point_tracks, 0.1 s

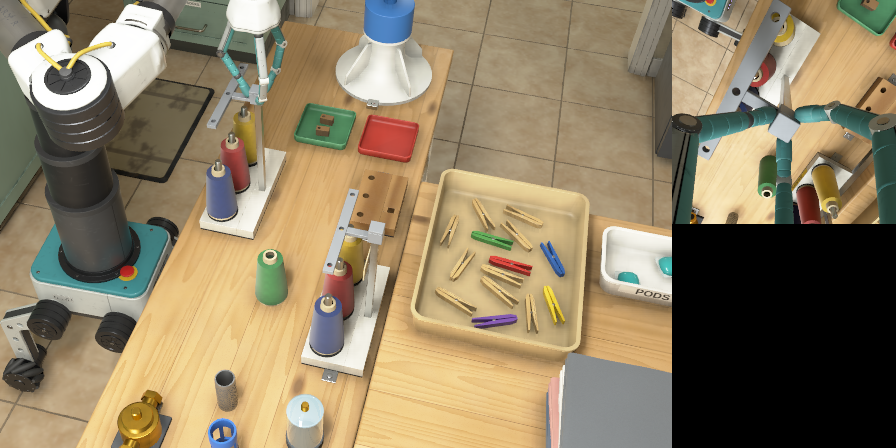R -136 -226 1467, -4 66 75, 97 20 -13, 20, tips 0 -14 200, 15 9 198, -15 9 198. Base. Camera 1214, 3 -66 -75
0: (253.4, 33.4, 1.377)
1: (244.7, 89.2, 1.469)
2: (267.1, 93.4, 1.464)
3: (0.000, -0.014, 0.200)
4: (0.015, 0.009, 0.198)
5: (-0.015, 0.009, 0.198)
base: (0.000, 0.000, 0.000)

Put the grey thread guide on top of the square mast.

0: (258.4, 38.1, 1.381)
1: (250.0, 93.2, 1.472)
2: (263.9, 96.4, 1.470)
3: (0.000, -0.003, 0.197)
4: (-0.001, 0.001, 0.192)
5: (0.000, 0.001, 0.192)
